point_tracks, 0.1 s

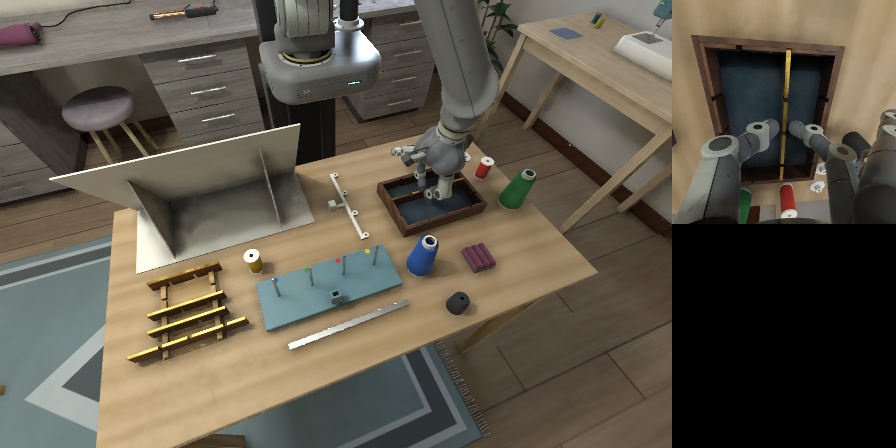R 229 -96 764, -2 49 87, -34 -82 46, 12, tips 0 -19 175, 30 123 159, 0 17 178, -30 121 160. Camera 1418, 0 -58 -81
0: (440.5, 152.3, 0.660)
1: (428.3, 190.1, 0.757)
2: (422.2, 180.4, 0.771)
3: (0.000, -0.019, 0.175)
4: (0.030, 0.123, 0.159)
5: (0.000, 0.017, 0.178)
6: (-0.030, 0.121, 0.160)

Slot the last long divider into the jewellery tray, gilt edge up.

0: (443.4, 141.2, 0.634)
1: (430.1, 182.2, 0.731)
2: (424.4, 172.2, 0.746)
4: (0.030, 0.124, 0.157)
5: (0.000, 0.016, 0.178)
6: (-0.030, 0.125, 0.158)
